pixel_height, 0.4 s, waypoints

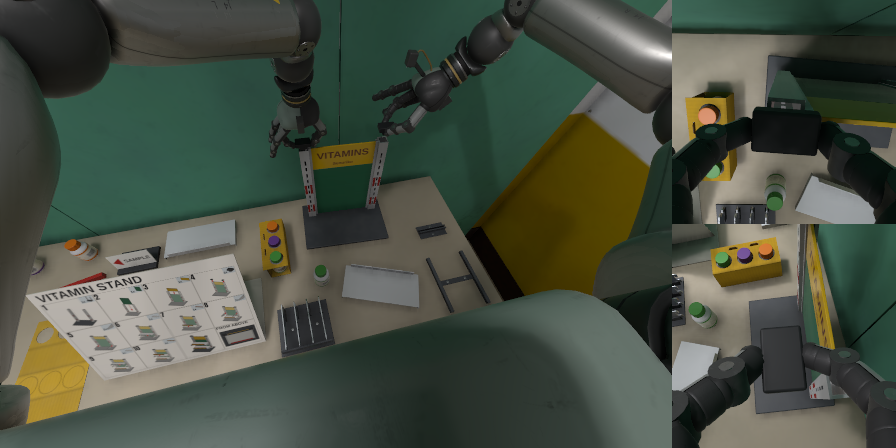R 125 381 522, -69 72 -8, -10 1 99, 18, tips 0 -20 143, 23 89 140, 0 16 146, -23 81 144. L -88 441 530, -5 97 23, 99 1 16, 34, tips 0 27 145, 23 -78 145, 0 -24 146, -23 -78 145. Base. Camera 785, 0 84 54, 100 0 0

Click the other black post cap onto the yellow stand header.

R388124404500500500485t500534481i500501500m500449459r500500500 L302145331501501501485t500481494i500500500m500530487r500500500 B500500500
